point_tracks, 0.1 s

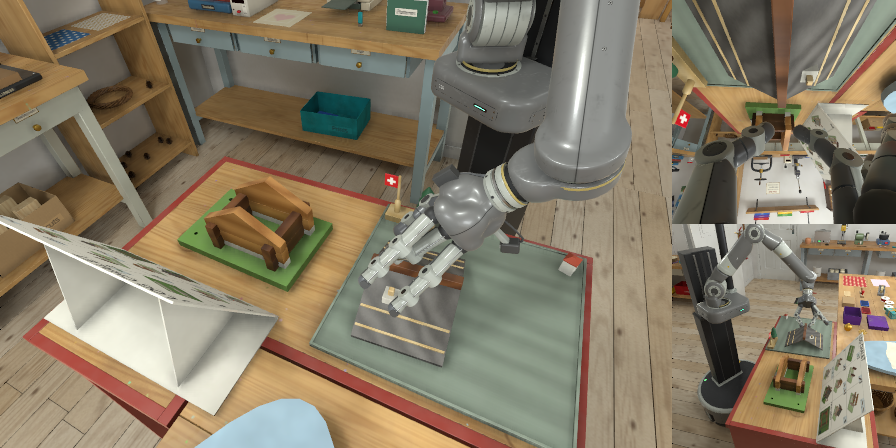R 105 24 627, -60 37 71, -39 64 -66, 25, tips 0 -25 176, 30 124 157, 0 23 178, -30 122 159. Camera 633, -5 -70 -71
0: (460.7, 208.4, 0.542)
1: (403.4, 228.7, 0.642)
2: (395.6, 246.9, 0.612)
3: (0.000, -0.025, 0.176)
4: (0.030, 0.124, 0.157)
5: (0.000, 0.023, 0.178)
6: (-0.030, 0.122, 0.159)

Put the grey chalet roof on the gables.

0: (482.1, 223.6, 0.548)
1: (420.5, 240.1, 0.647)
2: (413.8, 259.0, 0.617)
3: (0.000, -0.026, 0.176)
4: (0.030, 0.125, 0.157)
6: (-0.030, 0.125, 0.156)
